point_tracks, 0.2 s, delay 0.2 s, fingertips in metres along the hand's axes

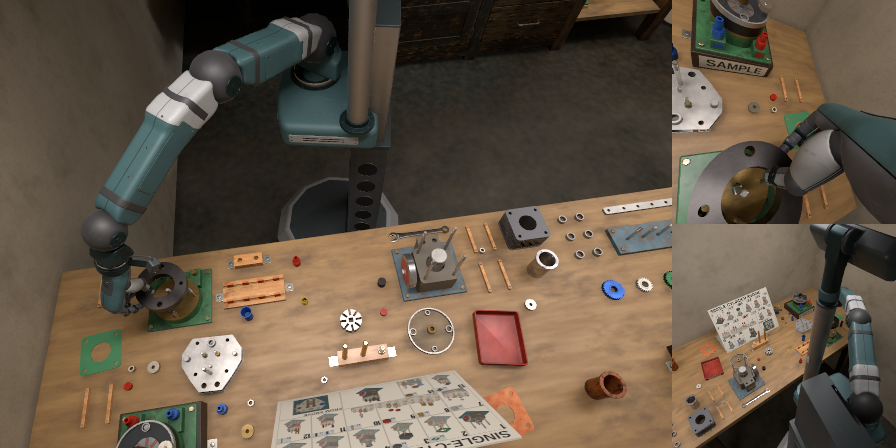R -435 170 916, 20 28 94, -57 81 -13, 12, tips 16 28 124, 15 65 124, 6 45 62. Base. Camera 1014, -1 -49 -87
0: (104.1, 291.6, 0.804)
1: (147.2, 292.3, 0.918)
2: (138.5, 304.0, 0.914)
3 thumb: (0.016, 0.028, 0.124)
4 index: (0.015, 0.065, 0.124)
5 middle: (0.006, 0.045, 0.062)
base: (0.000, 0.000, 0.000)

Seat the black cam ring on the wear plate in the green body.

0: (106.9, 292.1, 0.809)
1: (148.3, 294.2, 0.923)
2: (142.9, 301.6, 0.921)
3 thumb: (0.021, 0.070, 0.103)
4 index: (0.022, 0.029, 0.106)
5 middle: (0.007, 0.045, 0.062)
